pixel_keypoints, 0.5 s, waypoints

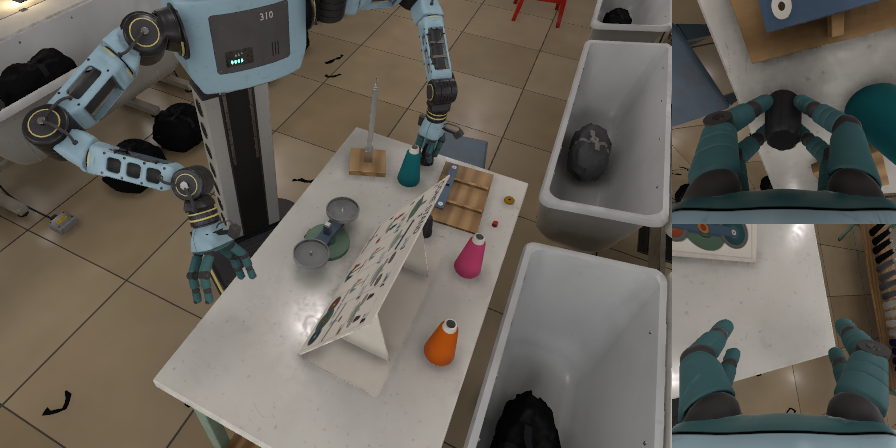R -231 127 966, 25 95 19, -55 30 -78, 106, tips 18 -61 131, 19 61 131, -19 61 131, -19 -61 131. L 283 -217 1431, -3 67 74, -59 58 -55, 20, tips 19 17 131, 19 -19 131, -19 -19 131, -19 17 131. Base. Camera 942, 3 -67 -74

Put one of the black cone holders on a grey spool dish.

R372508500i500500500m500500500 L599331480590383485594378478t500491496i500516494m500516494r500483493 B500500500
